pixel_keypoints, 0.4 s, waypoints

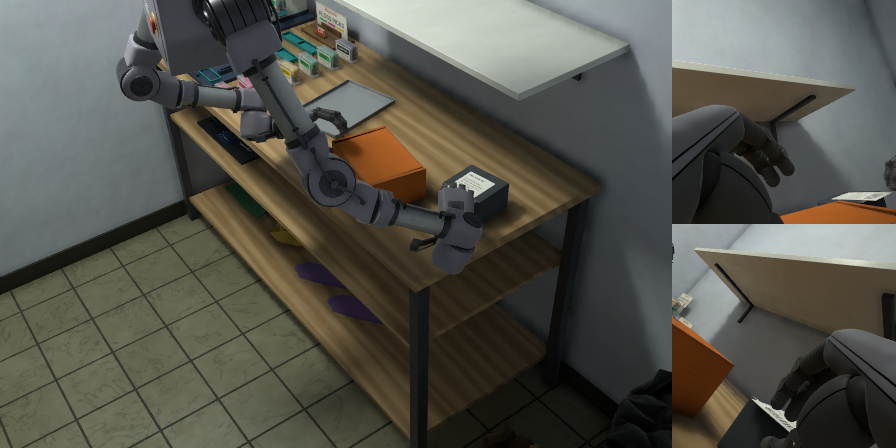R 261 -43 1813, 15 2 99, 5 -100 1, 23, tips 15 28 124, 22 67 125, 5 65 126, -12 66 122, -32 67 110. L -2 -212 1958, 80 60 -6, -54 76 36, 46, tips 15 -17 124, 23 -77 126, 5 -77 126, -14 -77 121, -34 -77 109. Base. Camera 1205, -6 -77 -63

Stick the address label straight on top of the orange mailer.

R610468500610483500611460500t500500500i500498500m500500500r500500500l500500500 L460331500490389501506355500t500499500i500500500m500501499r500500500l500500500
